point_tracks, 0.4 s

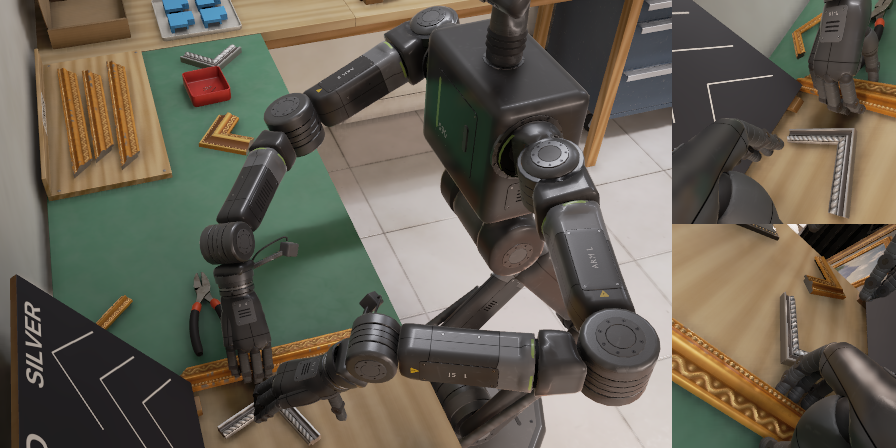R -135 239 1344, 0 73 68, 30 65 -69, 41, tips 15 18 124, 21 74 126, 4 74 125, -13 74 121, -28 70 109. L -50 279 1166, -1 72 69, 98 14 -14, 96, tips 15 12 123, 20 -104 125, 4 -106 125, -12 -107 122, -28 -104 102. Base. Camera 1109, 0 -73 -69
0: (253.0, 315.1, 1.262)
1: (254.1, 346.0, 1.365)
2: (262.2, 373.0, 1.323)
3: (0.015, 0.018, 0.124)
4: (0.021, 0.074, 0.126)
5: (0.004, 0.074, 0.125)
6: (-0.013, 0.074, 0.121)
7: (-0.028, 0.070, 0.109)
10: (299.8, 359.1, 1.083)
11: (339.3, 413.2, 1.158)
12: (265.0, 400.1, 1.174)
13: (0.015, 0.012, 0.123)
14: (0.020, -0.104, 0.125)
15: (0.004, -0.106, 0.125)
16: (-0.012, -0.107, 0.122)
17: (-0.028, -0.104, 0.102)
base: (0.000, 0.000, 0.000)

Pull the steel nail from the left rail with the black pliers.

0: (252.8, 315.5, 1.263)
1: (254.9, 349.5, 1.361)
2: (260.9, 369.5, 1.330)
3: (0.019, 0.057, 0.111)
4: (0.020, 0.050, 0.119)
5: (0.005, 0.062, 0.122)
6: (-0.013, 0.069, 0.121)
7: (-0.027, 0.069, 0.109)
10: (299.8, 359.2, 1.083)
11: (339.3, 413.3, 1.158)
12: (264.9, 400.2, 1.174)
14: (0.021, -0.106, 0.125)
15: (0.004, -0.105, 0.125)
17: (-0.028, -0.105, 0.102)
